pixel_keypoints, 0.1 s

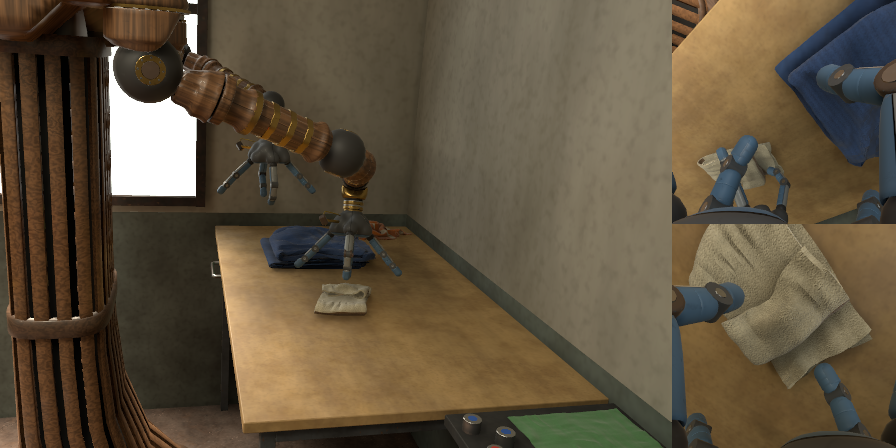R 32 142 1809, -9 99 -5, 5 5 100, 100, tips 0 -60 179, 143 0 160, 0 60 179, -145 0 158. L -216 -89 1980, -7 96 26, -32 -27 91, 86, tips 0 52 179, 146 0 158, 0 -53 179, -146 0 157. Base. Camera 1484, 7 -96 -26

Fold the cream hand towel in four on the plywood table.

R514509496509573496511569501t500500500i503500497m500500500r500500499 L432400500427452498435461502t500500500i500500500m499501501r500500500 B500500500
